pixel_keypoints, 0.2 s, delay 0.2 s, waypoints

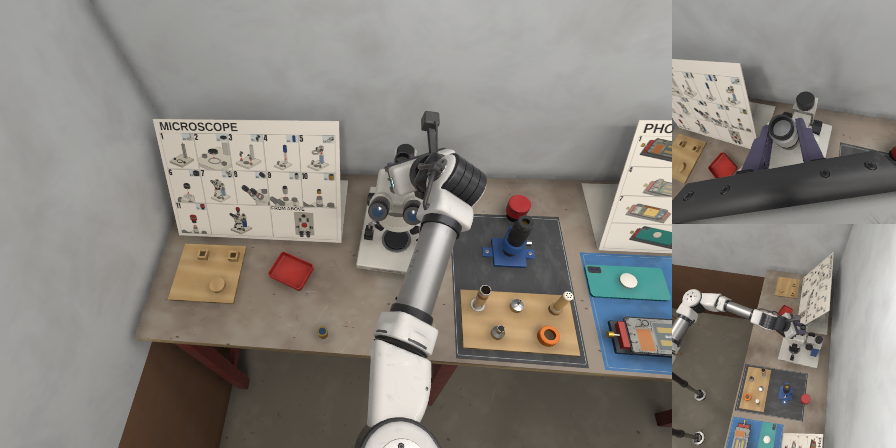R 127 -113 819, -19 -24 95, 94 -32 11, 33. Base. Camera 924, -8 -52 -85

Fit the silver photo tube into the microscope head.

R590426507560416508570412504 B500499500
